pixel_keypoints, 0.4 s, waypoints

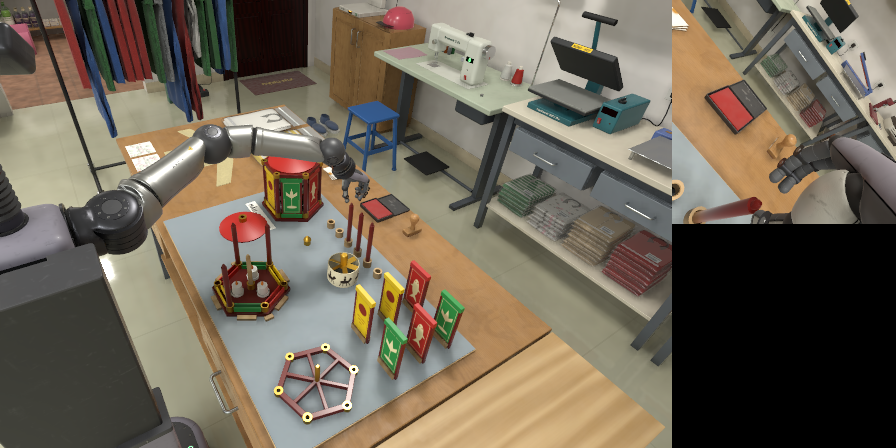R 50 -77 1263, -8 80 60, 84 -27 47, 26, tips 13 20 104, 20 58 105, 6 59 105, -9 34 55. Base. Camera 931, 5 -77 -63

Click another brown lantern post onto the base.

R518433533508487532520482531t500500500m500500500r500500500 B500500500
